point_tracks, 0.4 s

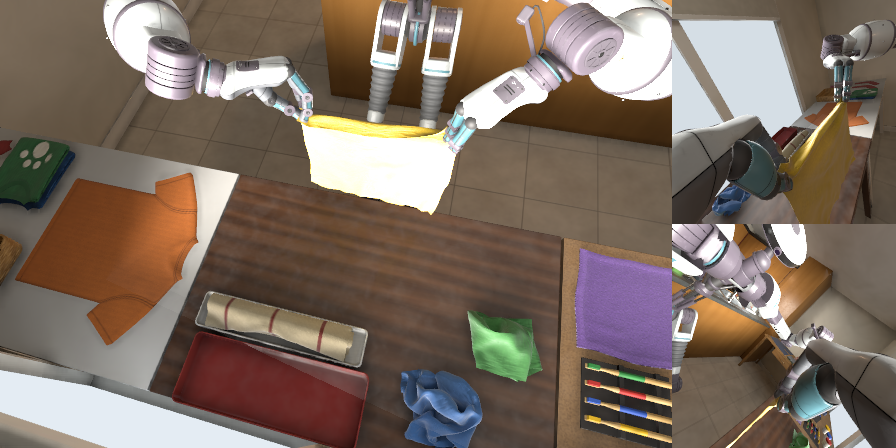R -74 -231 862, 51 46 72, 84 -42 -33, 0, tips 20 53 153, 31 65 156, 6 61 155. L 228 -165 811, -25 38 89, 77 -48 42, 0, tips 21 -48 154, 31 -62 155, 5 -58 153. Base. Camera 1812, -7 -45 -89
0: (260.9, 66.6, 0.775)
1: (294.5, 112.0, 0.865)
2: (302.5, 107.0, 0.858)
3: (0.020, 0.053, 0.153)
4: (0.031, 0.065, 0.156)
5: (0.006, 0.061, 0.155)
10: (489.7, 96.4, 0.704)
11: (457.2, 134.8, 0.815)
12: (450.4, 138.9, 0.807)
13: (0.021, -0.048, 0.154)
14: (0.031, -0.062, 0.155)
15: (0.005, -0.058, 0.153)
base: (0.000, 0.000, 0.000)

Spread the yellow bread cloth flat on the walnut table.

0: (268.9, 57.3, 0.804)
1: (300.6, 102.0, 0.895)
2: (308.4, 97.1, 0.888)
3: (0.025, 0.082, 0.140)
4: (0.029, 0.043, 0.145)
5: (0.007, 0.050, 0.149)
10: (487.4, 86.9, 0.731)
11: (459.5, 124.8, 0.844)
12: (451.3, 126.9, 0.838)
13: (0.025, -0.081, 0.140)
14: (0.028, -0.041, 0.145)
15: (0.007, -0.051, 0.149)
